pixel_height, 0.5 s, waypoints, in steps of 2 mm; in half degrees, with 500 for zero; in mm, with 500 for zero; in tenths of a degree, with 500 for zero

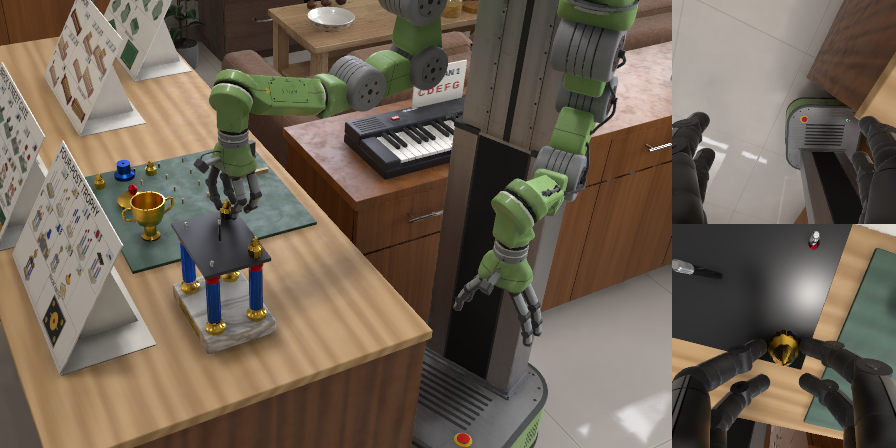R -171 982 1441, -2 100 -3, -71 0 70, 28, tips 19 -22 146, 18 22 146, -18 22 146, -18 -22 146. L 346 1048 1196, 0 100 0, -78 0 63, 126, tips 18 74 147, 18 -74 147, -18 -74 147, -18 74 147. Base. Camera 1956, 2 58 82, 100 -4 0

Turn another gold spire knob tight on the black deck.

R231204487500479500479t500511497i500484496m500484496r500516496 L496316454 B500500500
